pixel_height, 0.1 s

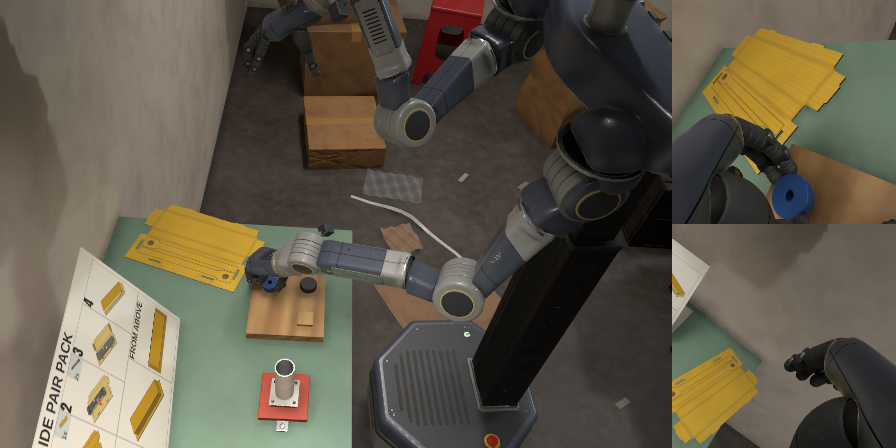R -53 654 957, 0 100 0, -100 0 -6, 96, tips 15 -12 123, 21 106 124, 4 106 125, -13 107 122, -28 104 102. L -74 1126 814, 0 100 0, 80 0 -60, 34, tips 15 -22 125, 24 -71 126, 6 -71 125, -10 -40 66, -21 -39 60. Base. Camera 1173, 5 75 66, 100 -7 0

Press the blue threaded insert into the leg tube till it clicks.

R283069519 L269280046500500500484t501495498i500505499m500504499r500500500l500500500
